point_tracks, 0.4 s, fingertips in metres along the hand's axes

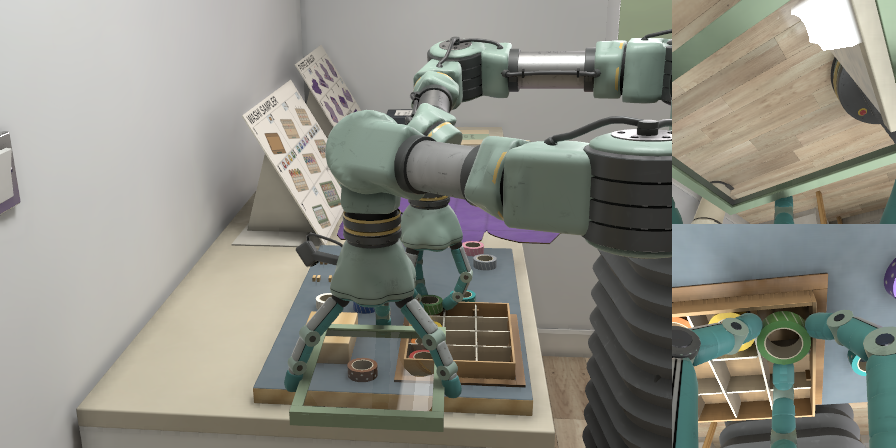R 139 112 1255, 4 95 32, 69 -26 68, 37, tips 0 -27 146, 23 13 146, -23 13 146. L 44 156 921, 4 95 32, 14 -32 94, 142, tips 0 93 139, 82 -48 138, -82 -48 138. Base. Camera 578, -4 -95 -32
0: (428.1, 221.7, 1.217)
1: (416.4, 304.4, 1.236)
2: (440.0, 292.2, 1.275)
3 thumb: (0.000, -0.027, 0.146)
4 index: (0.023, 0.013, 0.146)
5 middle: (-0.023, 0.013, 0.146)
10: (372.3, 263.7, 0.883)
11: (381.7, 333.5, 0.997)
12: (367.1, 405.3, 0.845)
13 thumb: (0.000, 0.093, 0.139)
14 index: (0.082, -0.048, 0.138)
15 middle: (-0.082, -0.048, 0.138)
base: (0.000, 0.000, 0.000)

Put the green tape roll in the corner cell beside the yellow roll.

0: (431.9, 213.8, 1.221)
1: (417.1, 297.8, 1.236)
2: (446.6, 283.1, 1.283)
3 thumb: (0.000, -0.034, 0.146)
4 index: (0.029, 0.017, 0.146)
5 middle: (-0.029, 0.017, 0.146)
10: (372.4, 263.5, 0.883)
11: (381.8, 333.3, 0.997)
12: (367.2, 405.1, 0.845)
13 thumb: (-0.001, 0.090, 0.140)
14 index: (0.075, -0.045, 0.141)
15 middle: (-0.076, -0.046, 0.141)
